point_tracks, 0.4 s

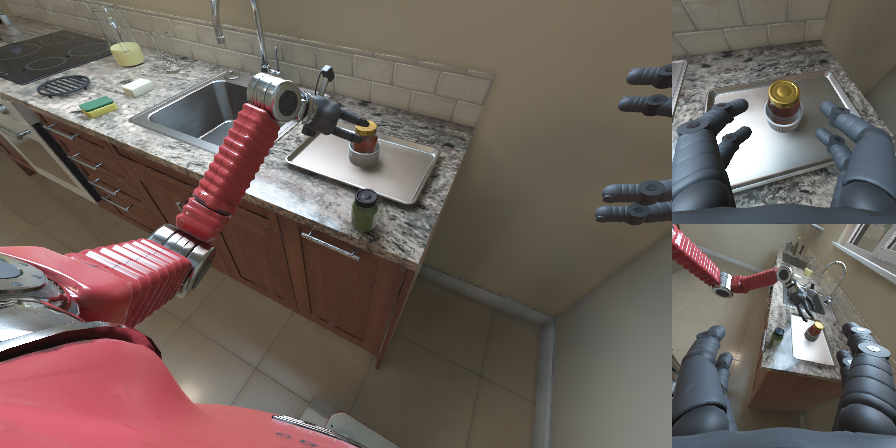R 296 -81 295, -77 -19 62, 43 -86 28, 126, tips 18 -74 147, 18 74 147, -18 74 147, -18 -74 147. L 25 -244 710, 57 -9 82, 73 52 -45, 80, tips 19 48 146, 18 -48 146, -18 -48 147, -18 48 147. Camera 519, 0 -66 -75
0: (847.1, 145.1, 0.221)
1: (616.4, 203.1, 0.275)
2: (638.3, 90.1, 0.316)
3: (0.018, -0.074, 0.147)
4: (0.018, 0.074, 0.147)
5: (-0.018, 0.074, 0.147)
6: (-0.018, -0.074, 0.147)
10: (314.5, 111.7, 0.611)
11: (361.1, 130.4, 0.687)
12: (330.5, 115.5, 0.732)
13: (0.019, 0.048, 0.146)
14: (0.018, -0.048, 0.146)
15: (-0.018, -0.048, 0.147)
16: (-0.018, 0.048, 0.147)

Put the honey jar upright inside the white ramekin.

0: (847.0, 145.1, 0.222)
1: (616.5, 203.0, 0.275)
2: (638.5, 90.1, 0.316)
10: (304.0, 101.7, 0.576)
11: (354.3, 122.7, 0.652)
12: (322.7, 107.7, 0.697)
15: (-0.018, -0.049, 0.147)
